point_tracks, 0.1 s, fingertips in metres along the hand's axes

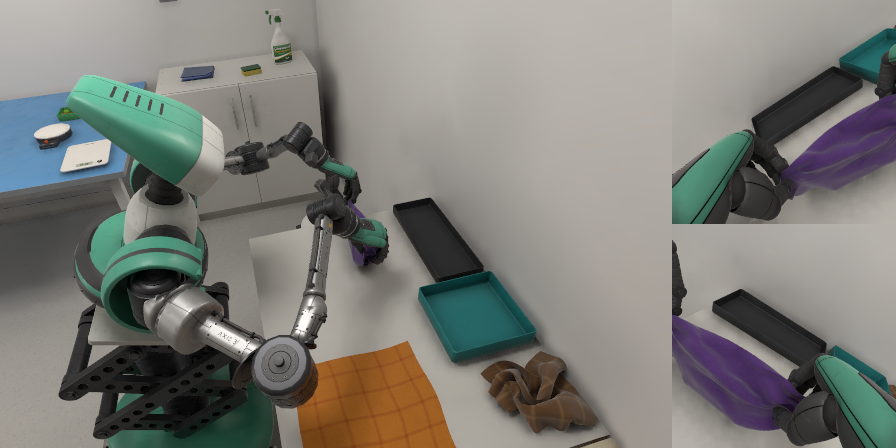R 76 68 1046, 0 67 74, 95 -22 20, 1, tips 16 42 122, 21 57 125, 4 58 125, -12 53 121, -28 56 109. L 26 -57 1176, 9 87 48, -98 16 -11, 0, tips 16 -46 121, 20 -59 125, 5 -57 124, -12 -53 122, -27 -55 110. Base. Camera 802, -5 -78 -63
0: (368.8, 217.4, 0.957)
1: (362.1, 251.8, 1.044)
2: (370.0, 249.8, 1.048)
3 thumb: (0.016, 0.042, 0.122)
4 index: (0.021, 0.057, 0.125)
5 middle: (0.004, 0.058, 0.125)
6 ring: (-0.012, 0.053, 0.121)
7 little: (-0.028, 0.056, 0.109)
10: (340.9, 160.8, 1.118)
11: (340.9, 202.6, 1.175)
12: (348.0, 201.5, 1.177)
13 thumb: (0.016, -0.046, 0.121)
14 index: (0.020, -0.059, 0.125)
15 middle: (0.005, -0.057, 0.124)
16 ring: (-0.012, -0.053, 0.122)
17 little: (-0.027, -0.055, 0.110)
base: (0.000, 0.000, 0.000)

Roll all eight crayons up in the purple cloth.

0: (368.7, 217.3, 0.957)
1: (362.1, 251.7, 1.044)
2: (369.8, 249.7, 1.048)
3 thumb: (0.016, 0.048, 0.120)
4 index: (0.020, 0.051, 0.123)
5 middle: (0.004, 0.057, 0.124)
10: (340.8, 160.7, 1.118)
11: (340.8, 202.6, 1.174)
12: (347.9, 201.5, 1.177)
13 thumb: (0.018, -0.063, 0.113)
14 index: (0.020, -0.044, 0.119)
15 middle: (0.004, -0.052, 0.122)
